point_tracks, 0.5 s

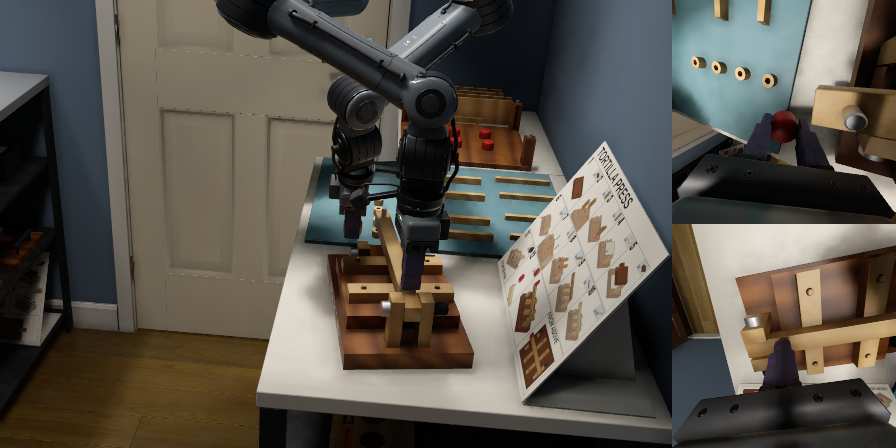R 115 87 1273, -5 89 45, -10 -45 89, 0. L 32 0 1576, -2 67 74, -9 73 -67, 35. Base. Camera 759, 5 -89 -45
0: (417.7, 209.5, 1.219)
1: (411.1, 283.1, 1.264)
2: (408.7, 276.4, 1.282)
10: (354.4, 177.8, 1.487)
11: (350.7, 233.7, 1.557)
12: (352.9, 212.4, 1.594)
base: (0.000, 0.000, 0.000)

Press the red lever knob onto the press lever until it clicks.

0: (417.7, 209.4, 1.219)
1: (411.1, 283.0, 1.264)
2: (408.8, 276.3, 1.282)
10: (370.6, 126.7, 1.452)
11: (365.7, 188.5, 1.509)
12: (366.6, 183.0, 1.526)
